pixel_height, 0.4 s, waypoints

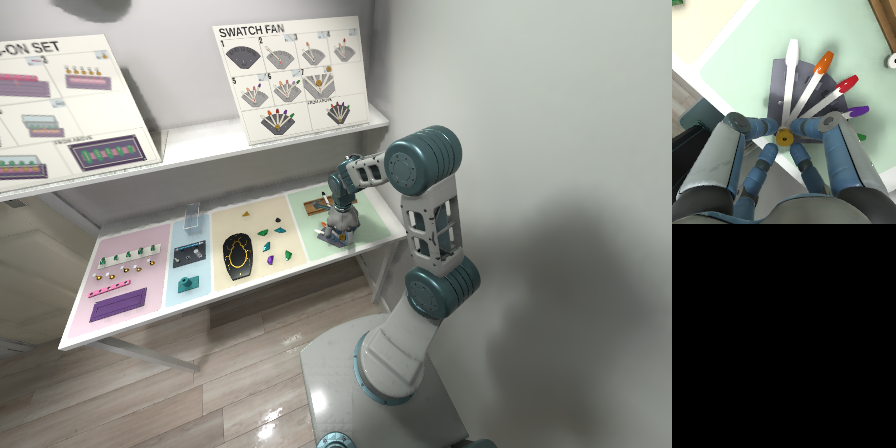R 23 685 505, 1 100 0, 90 -1 43, 31, tips 0 -25 158, 25 0 157, 0 25 158, -25 0 158. Base. Camera 727, 0 77 64, 100 0 0

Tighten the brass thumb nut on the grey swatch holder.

R341235041499472500489t500506500i495500500m500495500r505500500 B500500500
